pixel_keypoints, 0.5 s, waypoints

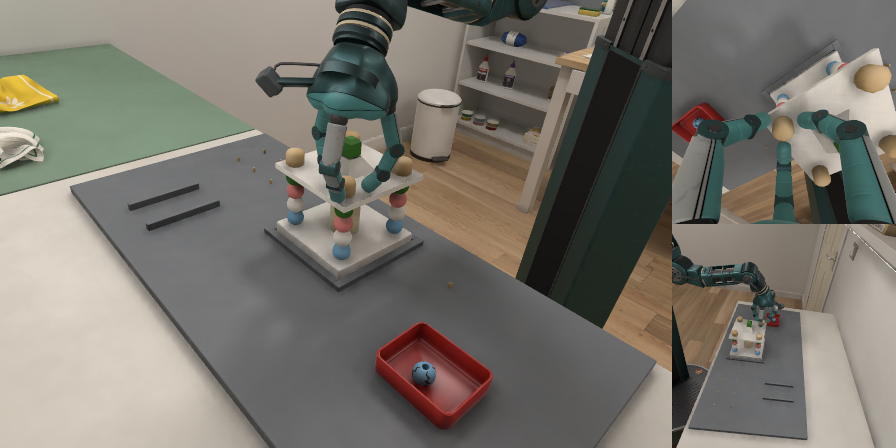R 13 -53 573, -5 83 56, 39 -50 78, 36, tips 0 -27 152, 23 13 152, -23 13 152. Base. Camera 429, 5 -83 -56

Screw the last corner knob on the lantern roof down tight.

R516288500523447511495422489t500501500i499499500m500500500 B500500501
